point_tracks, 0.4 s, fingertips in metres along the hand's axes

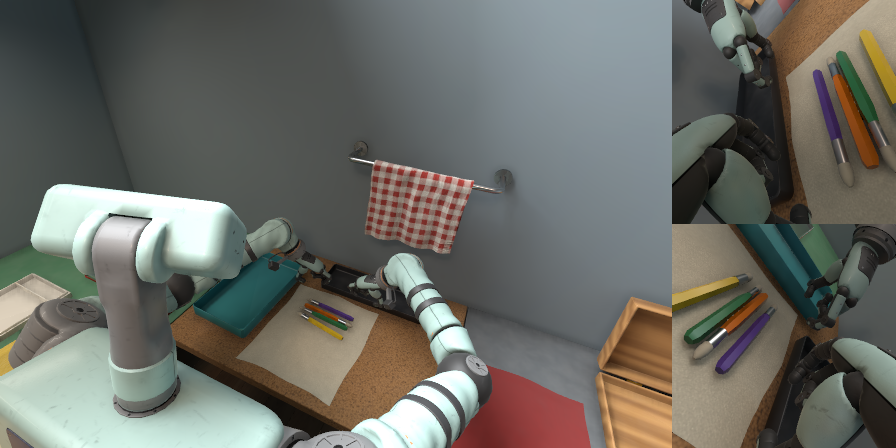R 83 217 972, 3 76 65, -84 -34 43, 30, tips 13 10 91, 13 69 91, 5 36 62. L -67 177 1026, -3 79 62, -100 -8 5, 29, tips 13 -10 91, 13 -68 92, 5 -36 62. Base. Camera 1559, 4 -84 -55
0: (365.8, 271.4, 0.895)
1: (372.4, 303.9, 0.961)
2: (356.9, 296.3, 0.983)
3 thumb: (0.013, 0.010, 0.091)
4 index: (0.013, 0.069, 0.091)
5 middle: (0.005, 0.036, 0.062)
10: (312.3, 252.9, 0.952)
11: (304.4, 281.7, 1.028)
12: (320.8, 283.2, 1.025)
13 thumb: (0.013, -0.010, 0.091)
14 index: (0.013, -0.068, 0.092)
15 middle: (0.005, -0.036, 0.062)
base: (0.000, 0.000, 0.000)

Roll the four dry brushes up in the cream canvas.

0: (365.9, 271.4, 0.895)
1: (372.5, 304.0, 0.961)
2: (357.0, 296.3, 0.983)
3 thumb: (0.012, 0.010, 0.091)
10: (305.5, 250.1, 0.962)
11: (301.2, 276.5, 1.046)
12: (316.2, 280.9, 1.032)
13 thumb: (0.013, -0.011, 0.091)
